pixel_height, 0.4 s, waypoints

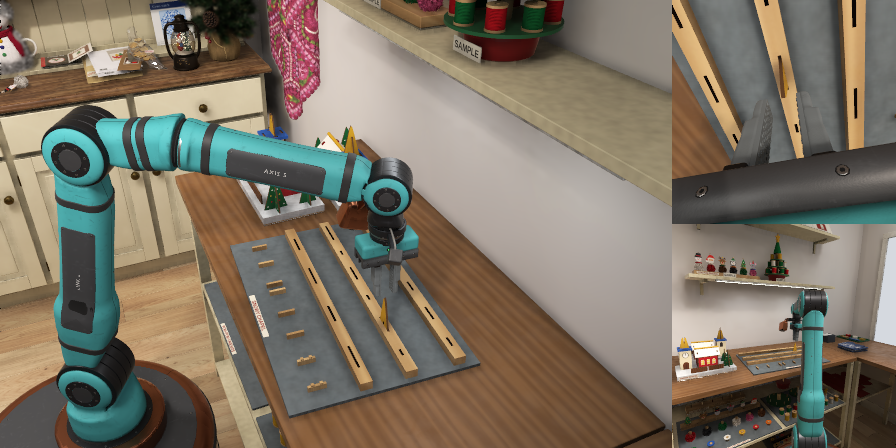R 81 771 966, 0 100 0, -95 0 -32, 24. Base. Camera 893, -1 54 84, 100 2 0

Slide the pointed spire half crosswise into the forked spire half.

R384303080 B500500500
